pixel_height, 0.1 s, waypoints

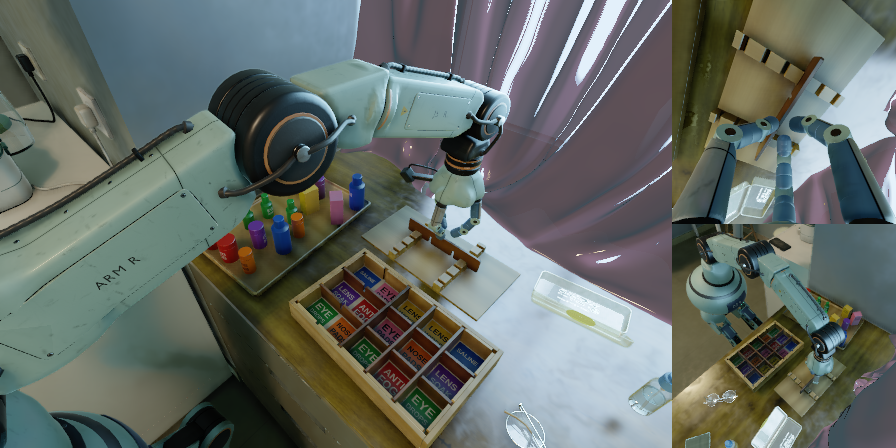R 207 508 525, 1 100 0, 75 0 66, 16, tips 0 -16 147, 13 8 147, -14 8 147. Base. Camera 573, -2 68 73, 100 3 0

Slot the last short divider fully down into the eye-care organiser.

R444233053500500500501t500500500i500500500m501500500 B500500500
